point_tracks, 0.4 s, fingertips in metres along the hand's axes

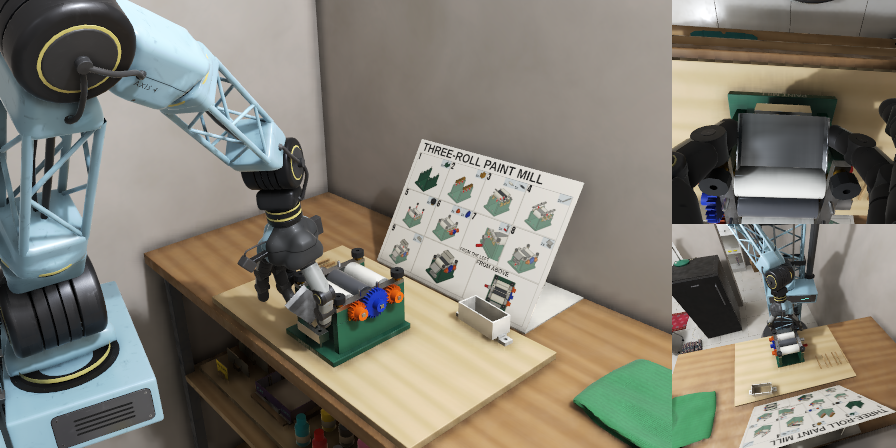R -55 143 1186, 16 86 49, -62 -30 73, 77, tips 0 -52 176, 30 95 176, 0 49 178, -30 95 176. Base. Camera 720, -6 -91 -41
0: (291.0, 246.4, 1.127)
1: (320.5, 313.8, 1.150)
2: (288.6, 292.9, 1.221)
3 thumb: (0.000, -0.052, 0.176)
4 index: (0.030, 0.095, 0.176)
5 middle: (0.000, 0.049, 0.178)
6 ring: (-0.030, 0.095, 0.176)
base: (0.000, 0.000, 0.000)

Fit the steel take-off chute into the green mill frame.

0: (291.3, 248.1, 1.128)
1: (318.2, 313.6, 1.157)
2: (291.2, 295.8, 1.216)
3 thumb: (0.000, -0.026, 0.172)
4 index: (0.030, 0.094, 0.176)
5 middle: (0.000, 0.010, 0.169)
